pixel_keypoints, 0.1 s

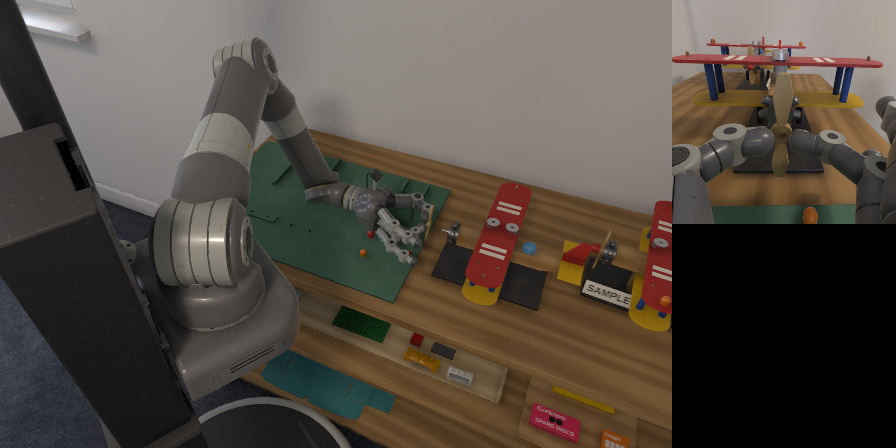R 210 1 1152, 88 33 -33, -47 62 -63, 12, tips 0 -21 158, 30 95 177, 0 15 160, -30 96 176. Base. Camera 1636, -2 -74 -67

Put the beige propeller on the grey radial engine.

R543481503592499500589507506t500504498m500493497r500500500
